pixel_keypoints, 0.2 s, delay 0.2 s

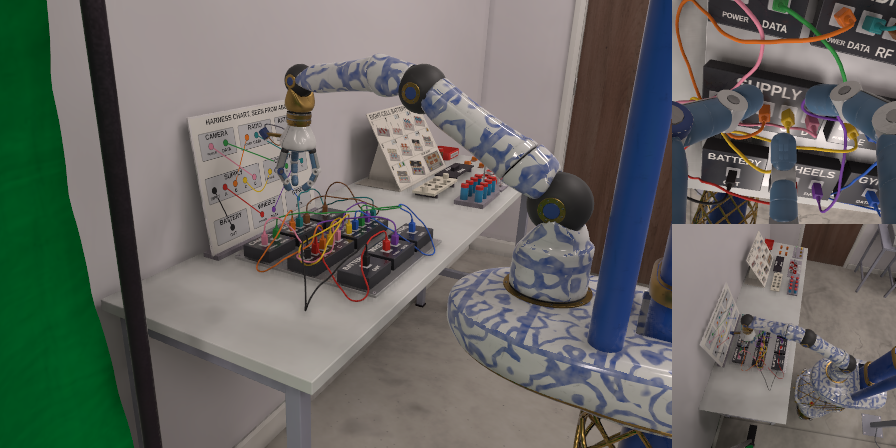R -99 -101 1378, -7 92 38, 75 -20 63, 31, tips 0 -24 147, 21 12 146, -21 12 146. Base. Camera 1375, 0 -94 -34

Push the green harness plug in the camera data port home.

R451385515437457509450449522t500500500i501500500m500500500 B500500500
